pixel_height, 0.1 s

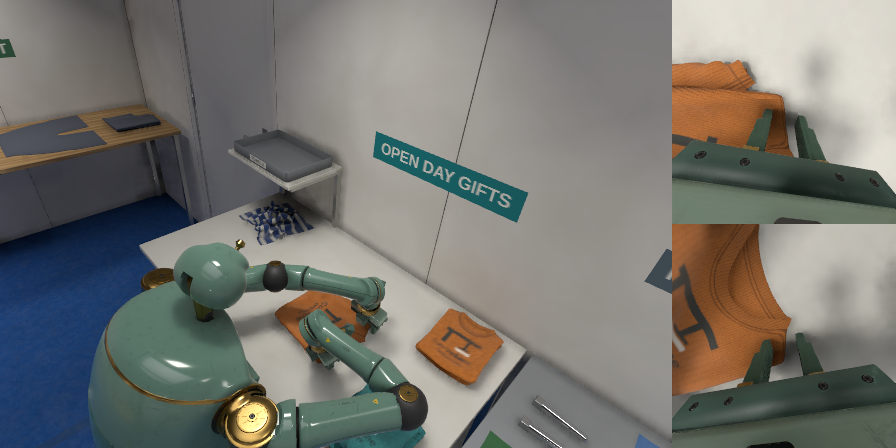R 26 979 721, 16 96 25, 55 12 -82, 33. L 162 981 855, 12 97 22, 72 7 -69, 33. Base. Camera 997, 3 56 83, 100 -5 0

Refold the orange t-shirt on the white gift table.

R325358016500500500493 L367325013500500500493 B500500500
